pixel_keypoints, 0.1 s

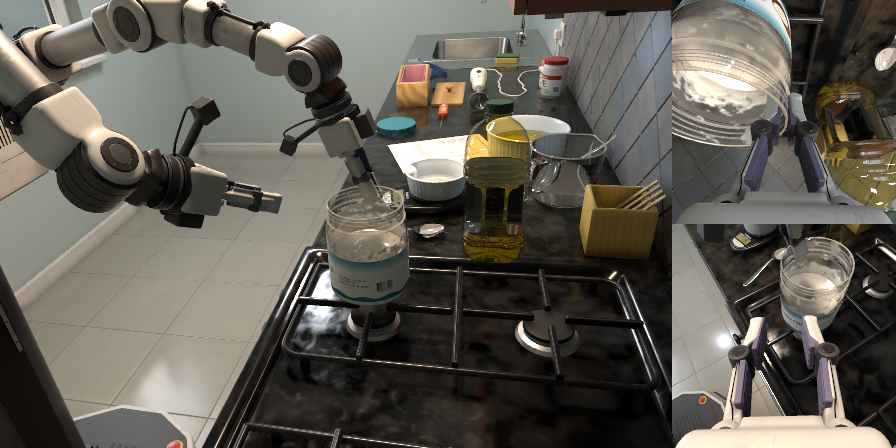R -103 -34 711, 63 9 77, 73 28 -63, 34. L 56 -51 846, 41 83 38, 23 -50 84, 5. Camera 567, -9 -87 -48

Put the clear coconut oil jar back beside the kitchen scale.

R347440500410452500435467500 L502347501534444497532452501
